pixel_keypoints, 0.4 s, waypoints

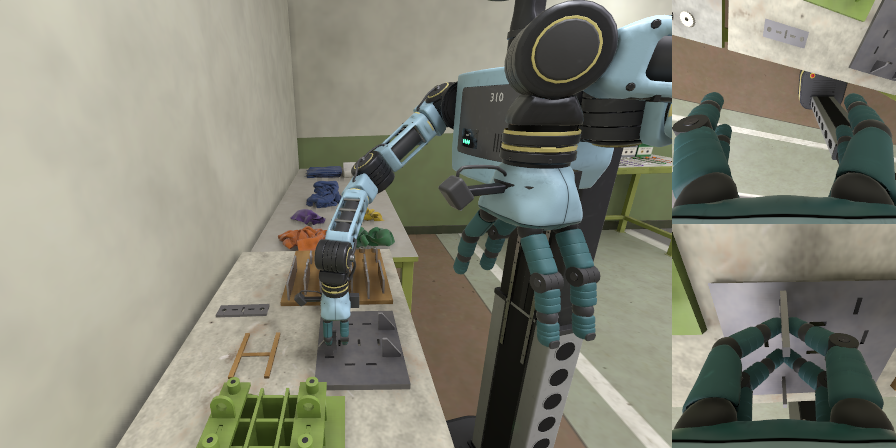R 2 271 788, 3 92 39, 1 -39 92, 0, tips 19 -7 130, 19 8 130, -19 4 130, -19 -5 130. L 185 69 350, 3 94 35, -23 -33 92, 112, tips 19 66 131, 19 -66 131, -19 -66 131, -19 66 131. Base. Camera 583, -3 -94 -35

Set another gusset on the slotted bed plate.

R498610503500678498500667506t500524485i500463472m500466472r500534473 L694428499636555499728653499 B500500500
